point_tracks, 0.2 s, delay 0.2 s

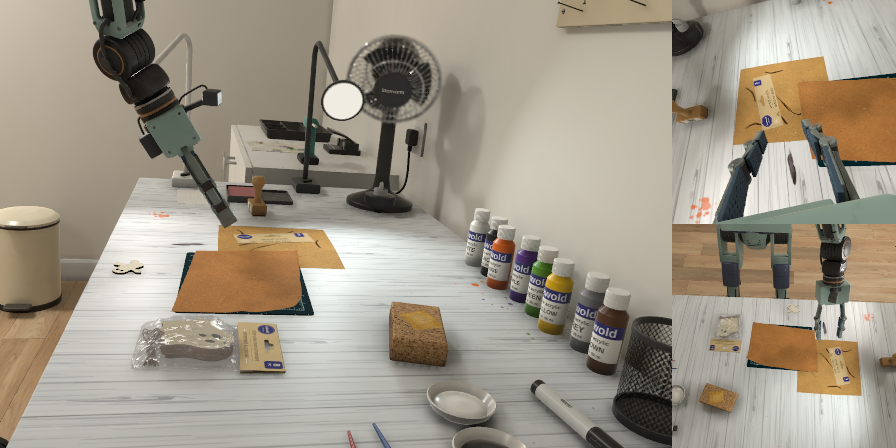R -192 -27 1005, 42 80 41, 34 28 -90, 62. Camera 322, 10 -96 -26
0: (181.4, 145.0, 0.955)
1: (215.6, 200.8, 1.042)
2: (223.9, 213.6, 0.968)

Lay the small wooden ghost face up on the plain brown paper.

0: (137.3, 141.2, 0.869)
1: (168.4, 205.4, 0.957)
2: (178.9, 220.1, 0.884)
